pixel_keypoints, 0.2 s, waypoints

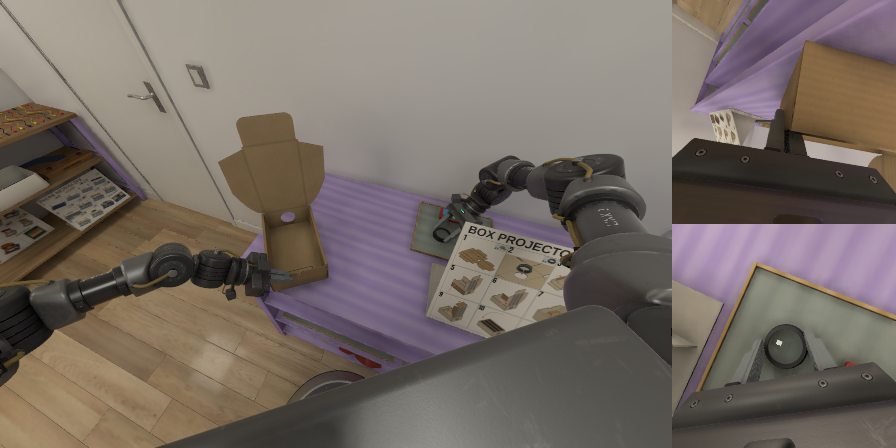R 391 32 820, -48 66 58, -26 -74 62, 54. L -142 158 662, 74 25 63, -27 -74 62, 3. Base. Head -15 50. Camera 679, 0 -64 -77

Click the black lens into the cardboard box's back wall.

R632478501610521505601502497 L412571500451575496452581504 B500500500
